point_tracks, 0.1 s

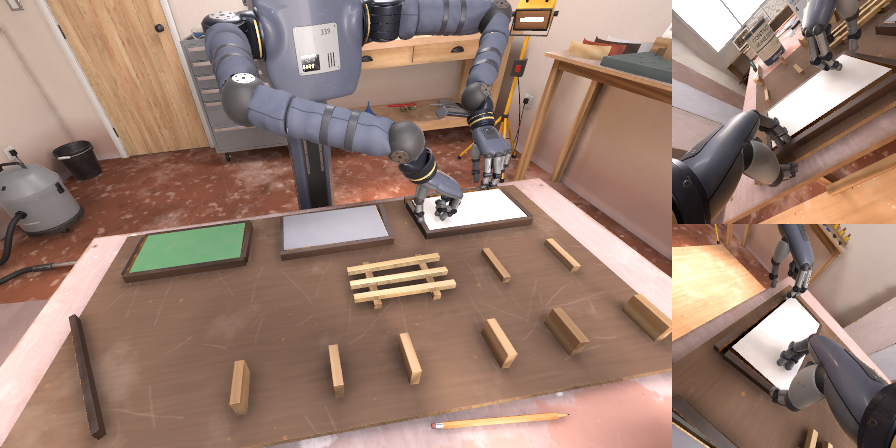R 218 -20 696, 1 79 61, 95 -20 23, 35, tips 15 22 125, 24 71 126, 6 72 125, -10 40 66, -21 39 59. L 385 -114 806, 9 88 47, -13 -46 88, 32, tips 15 -23 124, 24 -70 125, 6 -70 126, -10 -40 66, -21 -39 60. Base. Camera 482, -6 -78 -63
0: (440.7, 166.7, 0.623)
1: (419.7, 216.6, 0.690)
2: (440.7, 212.0, 0.703)
3: (0.015, 0.022, 0.125)
4: (0.024, 0.071, 0.126)
5: (0.006, 0.072, 0.125)
6: (-0.010, 0.040, 0.066)
7: (-0.021, 0.039, 0.059)
10: (487.5, 133.9, 0.749)
11: (475.4, 176.8, 0.829)
12: (486.1, 183.4, 0.784)
13: (0.015, -0.023, 0.124)
14: (0.024, -0.070, 0.125)
15: (0.006, -0.070, 0.126)
16: (-0.010, -0.040, 0.066)
17: (-0.021, -0.039, 0.060)
base: (0.000, 0.000, 0.000)

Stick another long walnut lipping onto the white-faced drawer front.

0: (440.7, 168.4, 0.626)
1: (419.1, 217.9, 0.692)
2: (440.5, 213.3, 0.706)
3: (0.015, 0.022, 0.124)
4: (0.024, 0.074, 0.126)
10: (487.5, 135.3, 0.752)
11: (475.2, 177.8, 0.831)
12: (485.4, 184.4, 0.788)
14: (0.023, -0.070, 0.125)
15: (0.006, -0.067, 0.125)
16: (-0.010, -0.041, 0.066)
17: (-0.021, -0.039, 0.059)
base: (0.000, 0.000, 0.001)
